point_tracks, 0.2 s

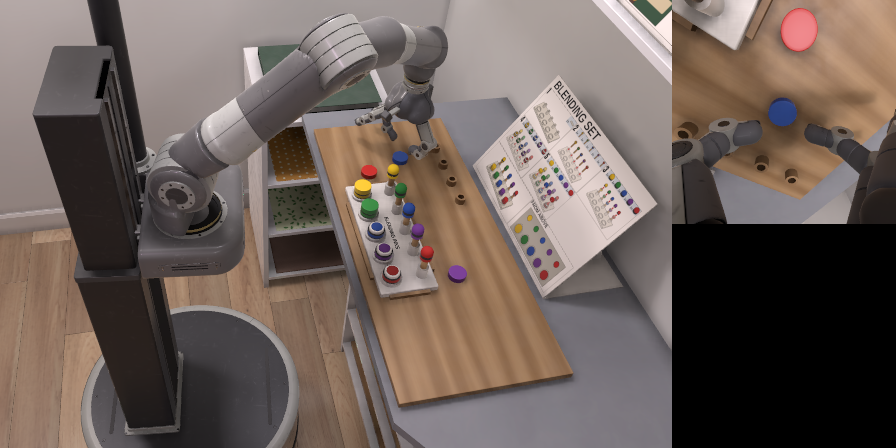R 162 -193 1611, -9 66 74, -68 -59 44, 44, tips 0 -35 158, 30 122 160, 0 32 160, -30 124 158. Base. Camera 1098, 7 -68 -73
0: (409.8, 105.1, 1.522)
1: (410.9, 151.1, 1.597)
2: (392.0, 137.1, 1.625)
3: (0.000, -0.035, 0.158)
4: (0.030, 0.122, 0.160)
5: (0.000, 0.032, 0.160)
6: (-0.030, 0.124, 0.158)
base: (0.000, 0.000, 0.000)

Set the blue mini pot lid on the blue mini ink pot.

0: (410.3, 104.8, 1.521)
1: (411.3, 151.0, 1.596)
2: (392.5, 136.9, 1.624)
4: (0.030, 0.124, 0.157)
5: (0.000, 0.032, 0.159)
6: (-0.030, 0.125, 0.157)
